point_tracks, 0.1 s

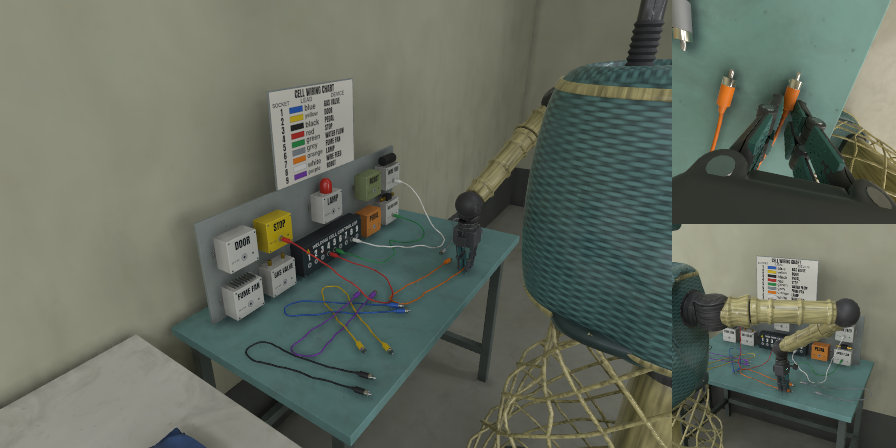R 460 140 1523, 10 88 46, 77 22 -59, 14. Base. Camera 775, -3 -92 -40
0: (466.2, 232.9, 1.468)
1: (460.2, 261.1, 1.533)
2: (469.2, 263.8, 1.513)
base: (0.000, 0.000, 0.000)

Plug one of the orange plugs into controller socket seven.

0: (465.3, 226.1, 1.459)
1: (461.1, 255.3, 1.520)
2: (466.6, 256.8, 1.508)
base: (0.000, 0.000, 0.001)
